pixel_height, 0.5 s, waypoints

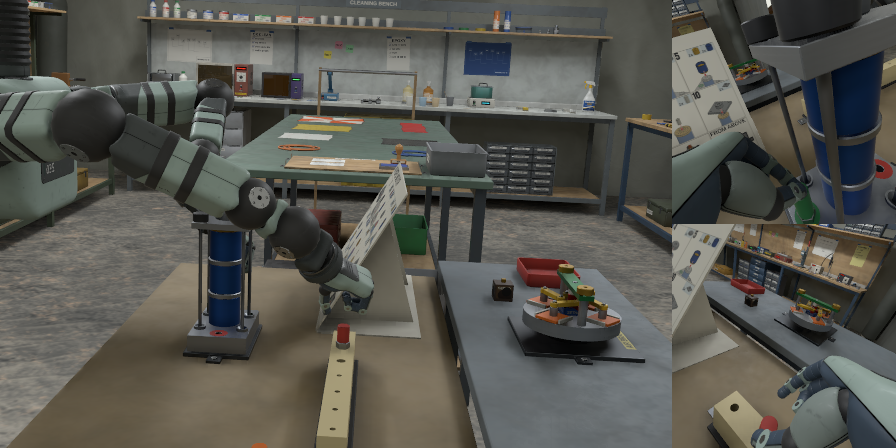R 29 381 1167, -10 85 52, 98 0 21, 24, tips 12 14 105, 13 65 105, 6 36 62, -8 34 55. L -168 406 1380, -3 84 -54, -100 0 6, 0, tips 16 -34 104, 14 -40 104, 5 -37 54, -9 -36 48. Base. Camera 502, 1 21 98, 100 -4 0

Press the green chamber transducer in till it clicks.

R344308120500500500501t500499500i500500500m500500500r500500499 L231283087502500501501t498495497i501502498m500500503r500500502 B500500500
